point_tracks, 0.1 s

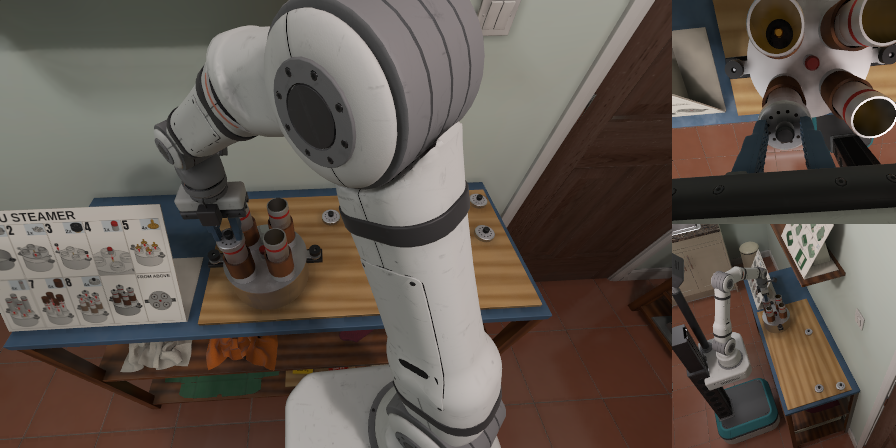R -218 20 635, 0 64 77, 100 -4 3, 31. Base. Camera 753, 0 -64 -77
0: (208.3, 189.7, 0.543)
1: (213.9, 233.3, 0.634)
2: (239.6, 232.2, 0.636)
base: (0.000, 0.000, 0.000)

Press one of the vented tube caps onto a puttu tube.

0: (208.7, 190.4, 0.544)
1: (214.0, 233.9, 0.635)
2: (240.1, 232.7, 0.637)
